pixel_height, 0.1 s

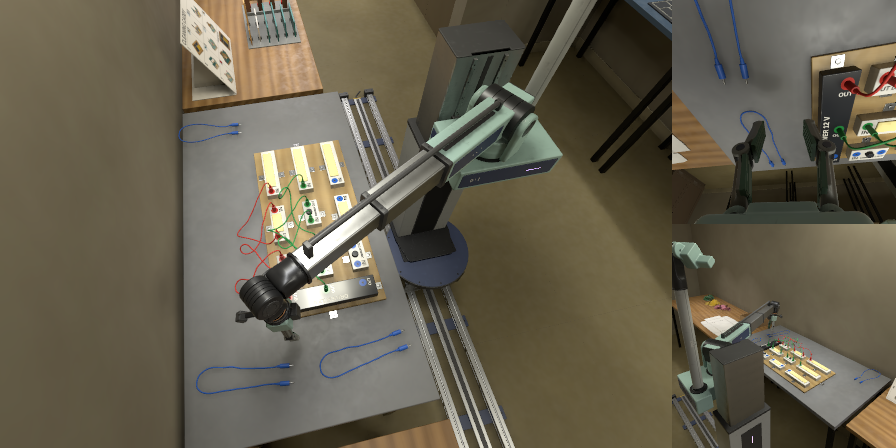R -111 962 270, 20 98 1, -10 1 100, 49. Base. Camera 1096, 0 86 52, 100 0 0

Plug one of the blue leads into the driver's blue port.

R284345102503501474500
